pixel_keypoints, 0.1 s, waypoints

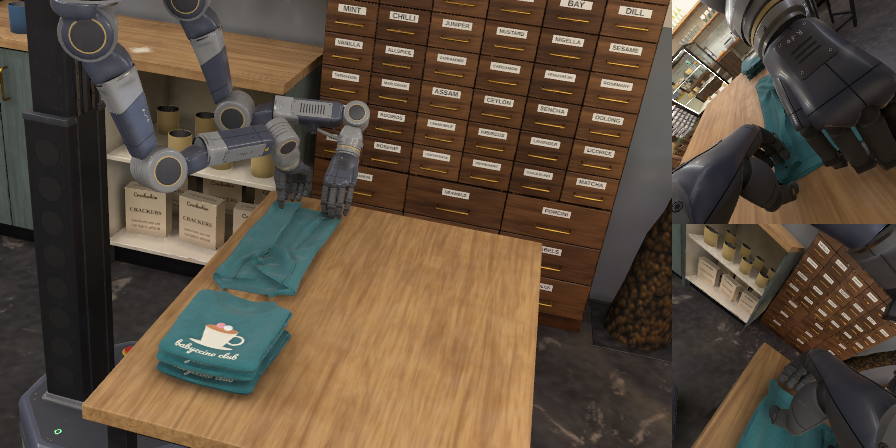R -127 -62 1950, -9 89 45, 26 -42 87, 34, tips 15 22 124, 21 71 126, 4 72 125, -13 72 122, -28 74 109. L -13 -36 1923, -10 90 43, 25 -39 88, 34, tips 15 -23 124, 21 -71 125, 4 -71 125, -13 -72 122, -28 -74 109. Base. Camera 1642, 9 -89 -44

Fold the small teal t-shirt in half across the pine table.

R451396500444470499452455502t500500500i500500500m500501500r500501500l500501500 L499411500497471502491486499t500501500i500499500m500500500r500500500l500499500 B500500500
